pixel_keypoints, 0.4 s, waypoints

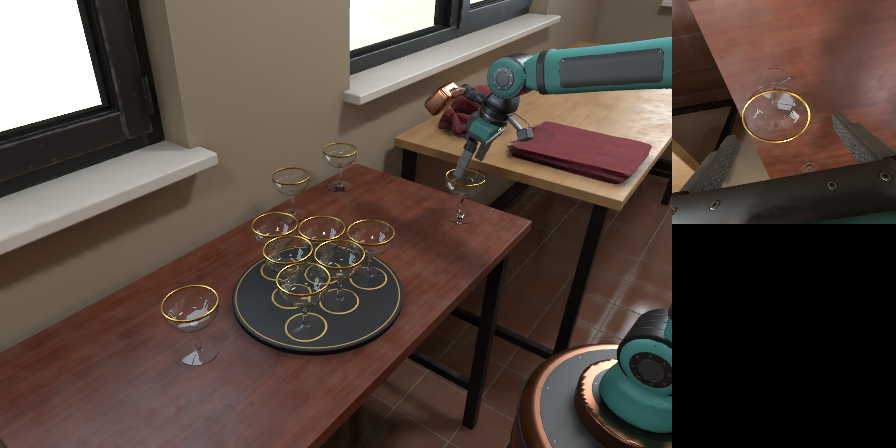R 312 -141 1226, -24 73 64, -59 41 -70, 110. Camera 1428, -1 -86 -52

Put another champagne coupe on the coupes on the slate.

R656344508645396508622425509
